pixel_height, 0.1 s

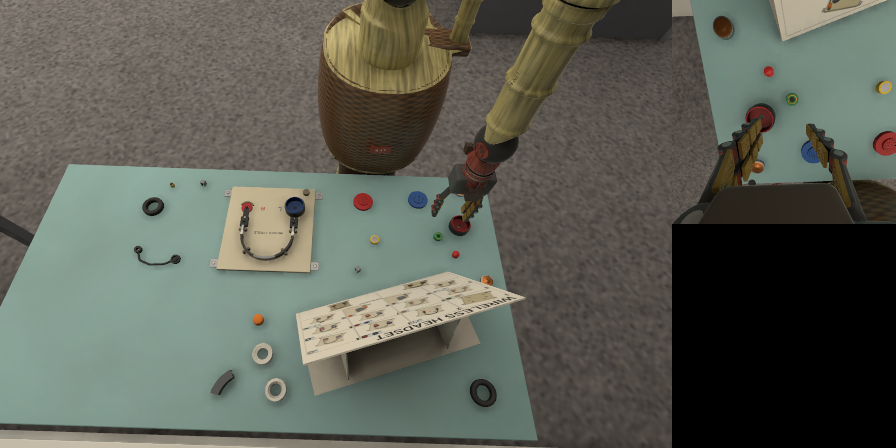R 327 808 467, -1 100 0, -100 -1 2, 71. Base. Camera 887, 2 88 47, 100 -2 0

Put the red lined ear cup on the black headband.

R467214068500500499500 B500500500
